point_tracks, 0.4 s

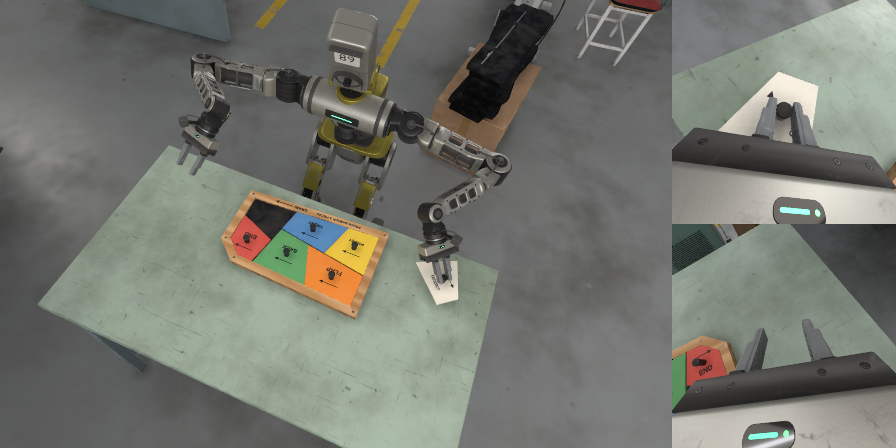R -464 -180 1397, -52 82 25, -76 -58 30, 50. L 329 164 1363, 25 94 23, -92 30 -26, 21. Base. Camera 1293, 7 -52 -85
0: (203.5, 132.0, 1.368)
1: (193.5, 171.4, 1.387)
2: (178.7, 159.3, 1.408)
10: (435.6, 240.1, 1.335)
11: (437.5, 279.1, 1.357)
12: (448.9, 274.6, 1.368)
base: (0.000, 0.000, 0.000)

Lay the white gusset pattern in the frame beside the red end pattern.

0: (203.4, 132.0, 1.368)
1: (193.4, 171.3, 1.387)
2: (178.7, 159.3, 1.408)
10: (420.6, 224.9, 1.332)
11: (417.9, 264.1, 1.354)
12: (424.3, 263.6, 1.356)
